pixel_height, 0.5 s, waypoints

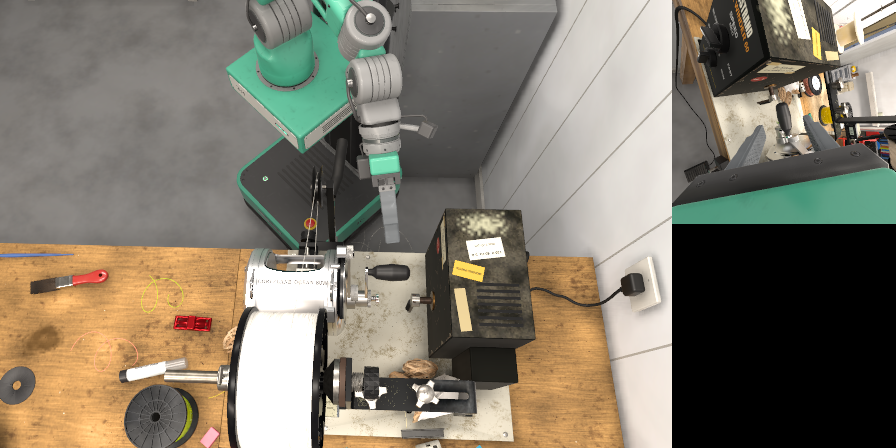R 79 847 336, 12 68 -73, -2 -73 -68, 64. Camera 1069, -2 93 38, 100 2 0

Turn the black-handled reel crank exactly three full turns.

R387198258501500500500
